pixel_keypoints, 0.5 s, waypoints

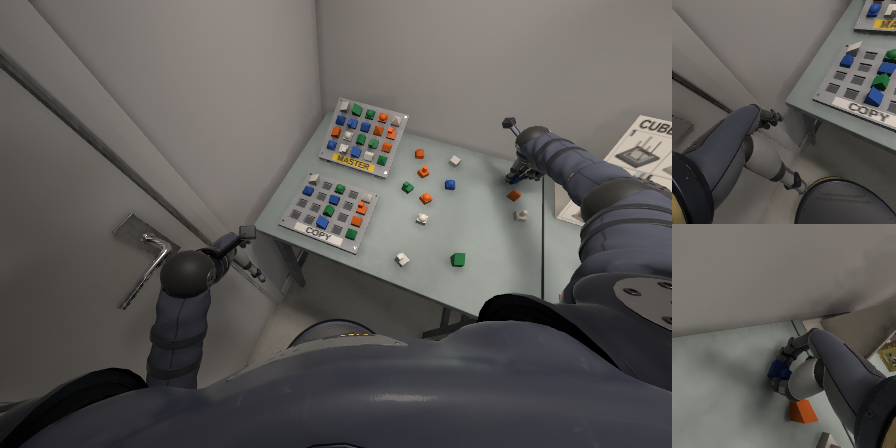R 597 -156 807, 0 48 88, 96 -25 14, 24, tips 15 27 124, 24 66 125, 6 66 125, -10 40 64, -21 39 58. L -204 86 592, 33 45 83, 52 65 -55, 96, tips 15 12 123, 21 -106 124, 4 -106 125, -13 -107 122, -28 -104 102. Base. Camera 654, 0 -48 -88

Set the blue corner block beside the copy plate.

R712374450679419458687417456t501517495i499491497m499491497r500500494l501500496 L380522500 B500500500
